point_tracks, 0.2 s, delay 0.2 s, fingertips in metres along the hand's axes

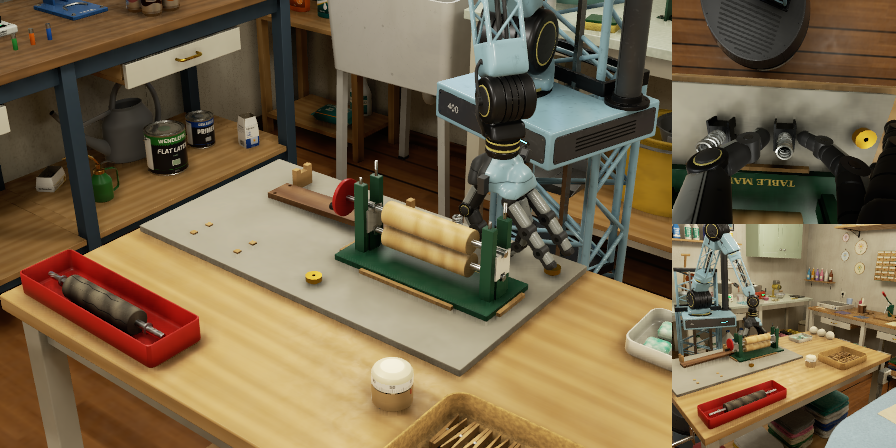R 293 30 1829, 2 88 48, 76 29 -58, 36, tips 0 -31 176, 30 125 157, 0 29 178, -30 125 157. Base. Camera 936, -2 -88 -47
0: (499.5, 180.4, 1.772)
1: (482.8, 235.0, 1.845)
2: (509.2, 244.3, 1.813)
3 thumb: (0.000, -0.031, 0.176)
4 index: (0.030, 0.125, 0.157)
5 middle: (0.000, 0.029, 0.178)
6 ring: (-0.030, 0.125, 0.157)
base: (0.000, 0.000, 0.000)

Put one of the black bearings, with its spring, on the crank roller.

0: (500.1, 180.0, 1.770)
1: (485.2, 235.4, 1.841)
2: (507.8, 243.4, 1.814)
3 thumb: (0.000, -0.026, 0.176)
5 middle: (0.000, 0.024, 0.178)
